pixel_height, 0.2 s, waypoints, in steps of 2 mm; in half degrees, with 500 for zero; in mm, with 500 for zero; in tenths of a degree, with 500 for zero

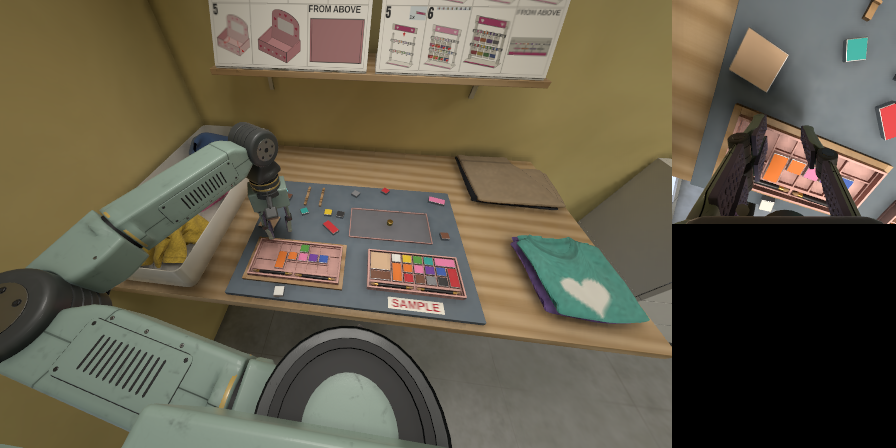R -155 473 391, 1 100 -1, 96 -1 28, 38. Base. Camera 1344, 0 76 65, 100 0 0

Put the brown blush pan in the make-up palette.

R279214436501469500500 B500500500
